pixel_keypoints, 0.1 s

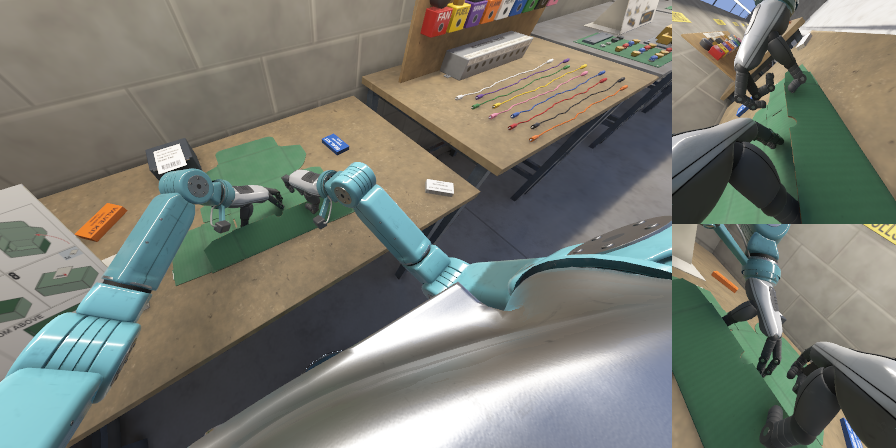R -98 -66 610, -24 37 90, -73 -68 8, 29, tips 17 17 107, 16 77 107, 6 44 74. L -201 -19 626, 1 55 84, -67 62 -40, 96, tips 18 7 122, 21 -106 124, 3 -112 125. Base. Head -28 56. Camera 523, 0 -56 -83

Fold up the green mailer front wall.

R468427508471474506456453507t499499500i500500500m500500500 L415454526412513522442479518t499500501i500500500m501504502 B500500500
